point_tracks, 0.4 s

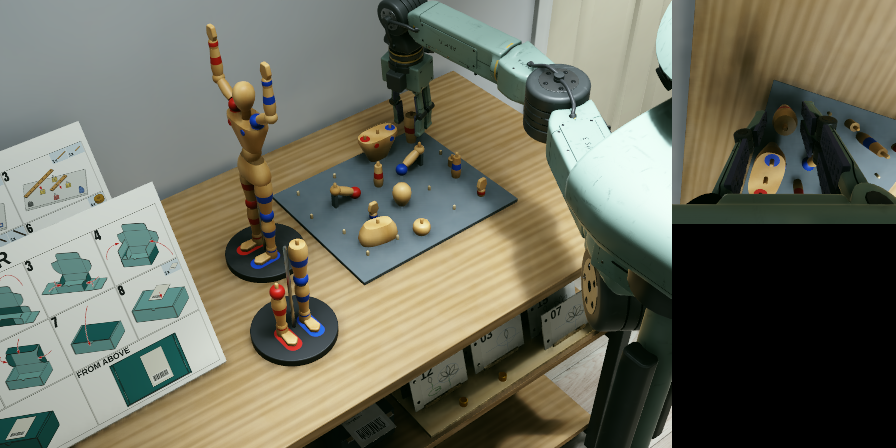R 146 -206 1725, 11 69 72, 79 37 -48, 44. Base. Camera 1058, -5 -75 -66
0: (406.3, 67.6, 1.639)
1: (396.2, 112.5, 1.740)
2: (423.5, 122.8, 1.710)
base: (0.000, 0.000, 0.000)

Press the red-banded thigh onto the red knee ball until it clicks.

0: (406.4, 68.5, 1.640)
1: (404.7, 116.4, 1.732)
2: (414.8, 120.2, 1.720)
